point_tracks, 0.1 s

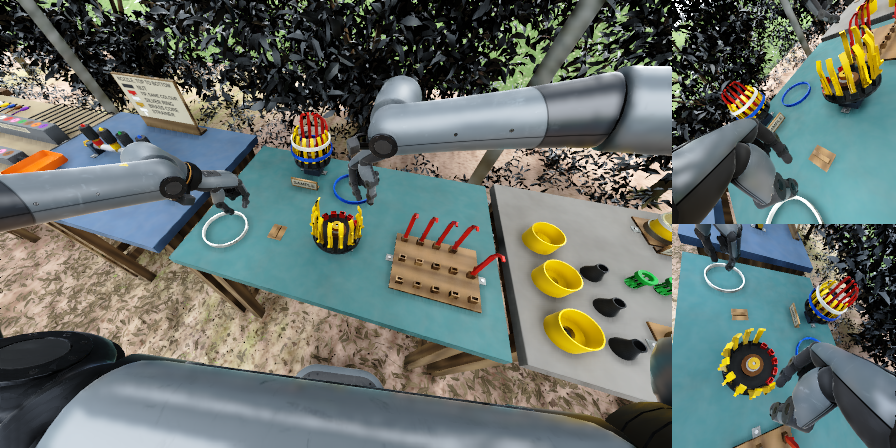R 72 -68 550, 17 84 52, -43 -41 80, 11, tips 17 28 124, 25 65 125, 6 44 75, -13 40 67. L -278 -50 627, 0 61 79, -64 61 -47, 10, tips 17 -27 124, 25 -65 125, 6 -44 75, -13 -40 66. Base. Camera 621, 0 -61 -79
0: (359.1, 145.7, 0.488)
1: (367.9, 197.5, 0.537)
2: (361.2, 193.6, 0.562)
3: (0.017, 0.028, 0.124)
4: (0.025, 0.065, 0.125)
5: (0.006, 0.044, 0.075)
6: (-0.013, 0.040, 0.067)
10: (217.8, 171.0, 0.532)
11: (231.0, 208.3, 0.619)
12: (240.2, 202.1, 0.634)
13: (0.017, -0.027, 0.124)
14: (0.025, -0.065, 0.125)
15: (0.006, -0.044, 0.075)
16: (-0.013, -0.040, 0.066)
base: (0.000, 0.000, 0.000)

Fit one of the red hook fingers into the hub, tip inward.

0: (364.1, 146.2, 0.488)
1: (380.2, 194.0, 0.544)
2: (369.4, 192.9, 0.564)
3: (0.017, 0.027, 0.124)
4: (0.025, 0.066, 0.125)
10: (217.7, 171.2, 0.532)
11: (230.9, 208.5, 0.620)
12: (240.1, 202.3, 0.634)
15: (0.006, -0.044, 0.074)
